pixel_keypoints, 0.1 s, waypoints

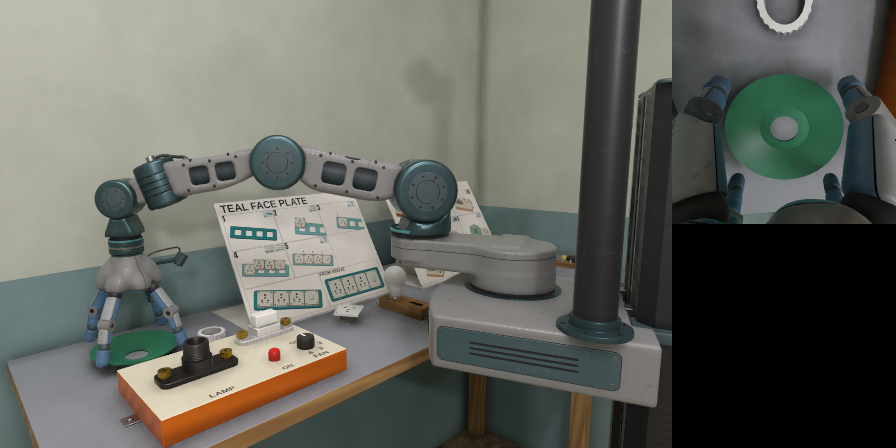R -378 211 874, 2 99 15, -16 16 -97, 160, tips 0 -93 157, 93 0 157, 0 94 158, -93 0 158. Base. Camera 374, -2 -99 -15

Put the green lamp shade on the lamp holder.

R295586503326651503270710503t500500500i500500501m500500500 B500500500
